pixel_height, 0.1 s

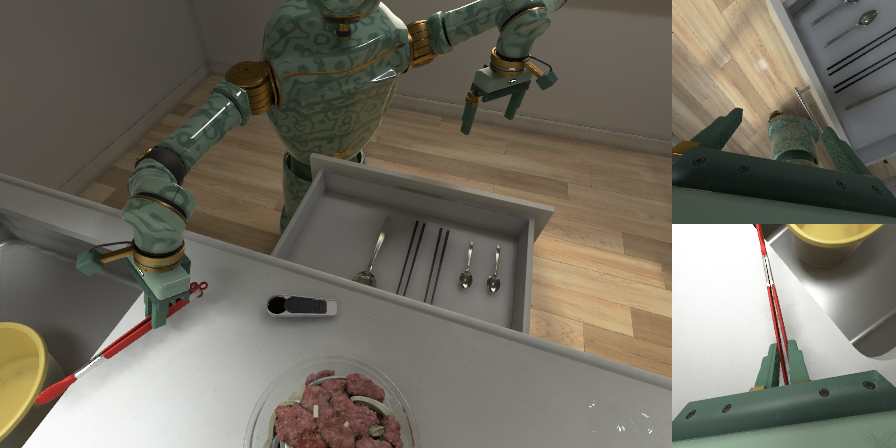R -313 557 267, -31 90 -31, -69 1 72, 13. L 322 499 694, 0 100 0, -91 0 -42, 110. Camera 735, -2 77 63, 100 3 0

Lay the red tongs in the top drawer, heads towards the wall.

R148304211500500500494 L487120236
